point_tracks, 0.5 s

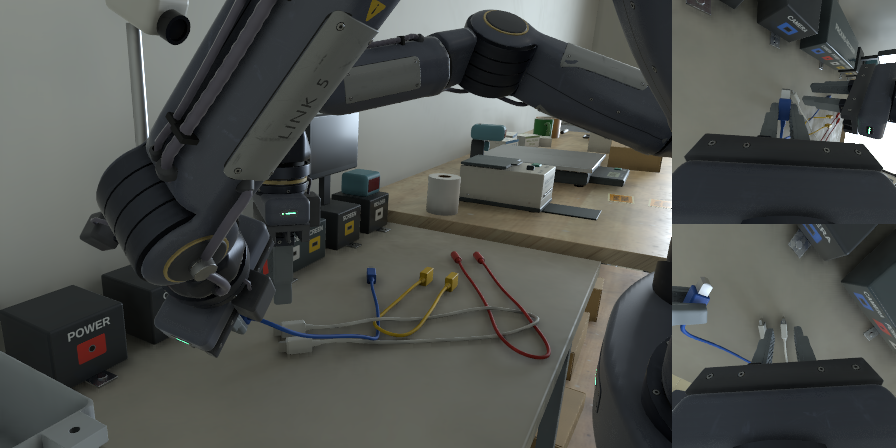R -67 76 641, -2 96 28, -27 -27 92, 28. L -95 89 536, 4 43 90, 39 -84 38, 15. Base. Camera 322, 2 -96 -29
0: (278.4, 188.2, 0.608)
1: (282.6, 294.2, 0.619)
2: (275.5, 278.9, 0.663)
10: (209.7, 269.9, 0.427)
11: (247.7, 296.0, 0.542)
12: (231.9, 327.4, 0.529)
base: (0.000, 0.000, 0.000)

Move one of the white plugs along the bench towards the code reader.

0: (277.6, 198.8, 0.609)
1: (281.6, 304.1, 0.622)
2: (275.0, 287.8, 0.666)
10: (209.8, 269.9, 0.427)
11: (244.4, 302.4, 0.540)
12: (235.2, 320.8, 0.532)
